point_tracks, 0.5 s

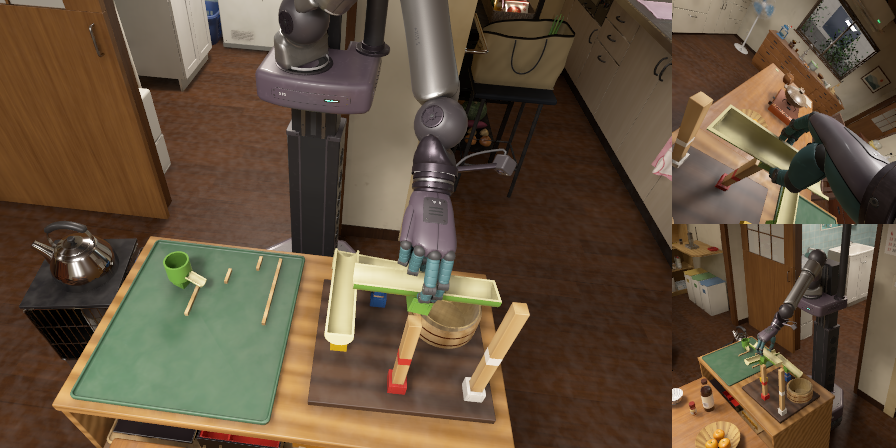R 137 89 664, -11 82 56, -7 56 -83, 38, tips 16 19 124, 23 73 125, 6 73 125, -10 42 56, -22 41 51. Base. Camera 853, 4 -71 -70
0: (445.5, 215.7, 0.596)
1: (423.5, 269.0, 0.688)
2: (427.5, 294.8, 0.639)
3: (0.016, 0.019, 0.124)
4: (0.023, 0.073, 0.125)
5: (0.006, 0.073, 0.125)
6: (-0.010, 0.042, 0.056)
7: (-0.022, 0.041, 0.051)
base: (0.000, 0.000, 0.000)

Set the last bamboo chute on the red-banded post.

0: (447.4, 226.4, 0.607)
1: (426.5, 280.9, 0.692)
2: (429.7, 300.2, 0.656)
3: (0.018, 0.051, 0.115)
4: (0.022, 0.056, 0.121)
5: (0.005, 0.058, 0.120)
7: (-0.021, 0.041, 0.052)
